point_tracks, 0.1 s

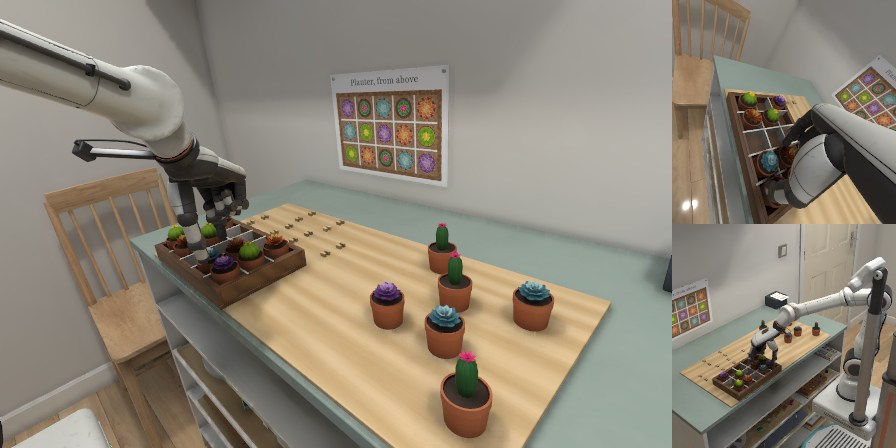R -231 31 701, 10 91 39, 6 -40 91, 49, tips 21 18 177, 21 114 178, 9 62 99, -14 58 86, -31 56 78. Base. Camera 375, -10 -92 -39
0: (195.4, 177.6, 0.654)
1: (204.3, 247.9, 0.670)
2: (217.7, 231.6, 0.732)
3: (0.021, 0.018, 0.177)
4: (0.021, 0.114, 0.178)
5: (0.009, 0.062, 0.099)
6: (-0.014, 0.058, 0.086)
7: (-0.031, 0.056, 0.078)
base: (0.000, 0.000, 0.000)

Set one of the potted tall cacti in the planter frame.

0: (215.0, 158.9, 0.638)
1: (219.9, 231.7, 0.653)
2: (235.8, 215.8, 0.718)
3: (0.021, 0.017, 0.177)
4: (0.021, 0.117, 0.178)
5: (0.009, 0.062, 0.104)
6: (-0.015, 0.058, 0.091)
7: (-0.030, 0.056, 0.080)
